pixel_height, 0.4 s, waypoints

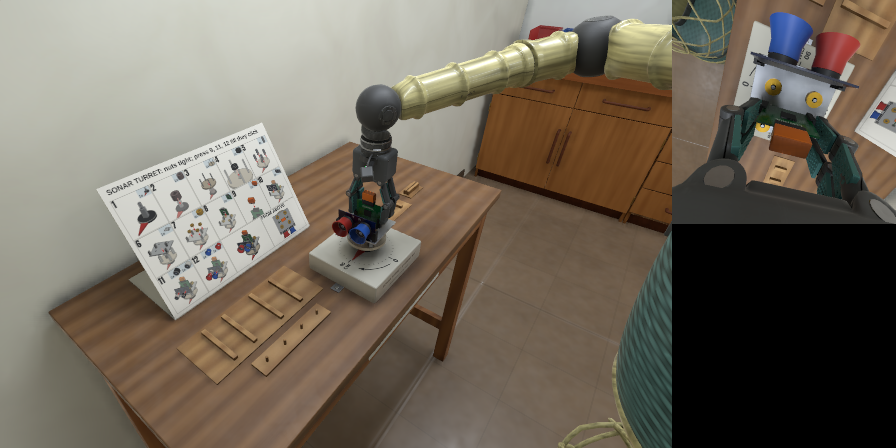R 80 495 733, 0 100 0, -83 0 56, 67. Base. Camera 648, 0 59 81, 100 0 0

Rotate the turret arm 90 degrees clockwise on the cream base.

R371207153500511500490 B500500500
